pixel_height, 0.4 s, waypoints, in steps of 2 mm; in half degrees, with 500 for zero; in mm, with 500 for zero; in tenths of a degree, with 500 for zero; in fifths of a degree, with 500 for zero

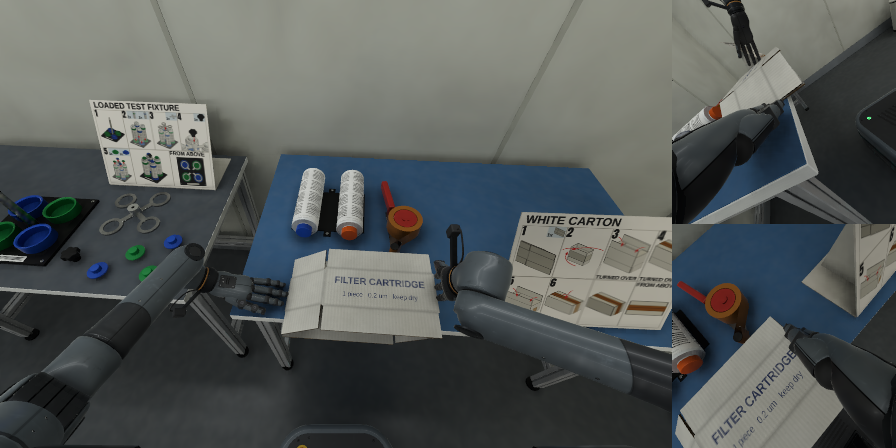R 179 608 329, -72 65 25, 69 66 28, 27, tips 58 103 74, 33 142 97, 6 150 105, -22 141 100. L -240 771 340, 17 99 1, -98 17 -5, 29, tips 58 -103 74, 33 -143 96, 6 -153 101, -22 -144 97. Base. Head 0 50. Camera 1523, 0 77 64, 100 0 0

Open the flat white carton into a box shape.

R404281455500499509485t501500500i500500500m500486512r502487511 L253305374499502505502t500500500i500501501m500496494r500500500 B500500500
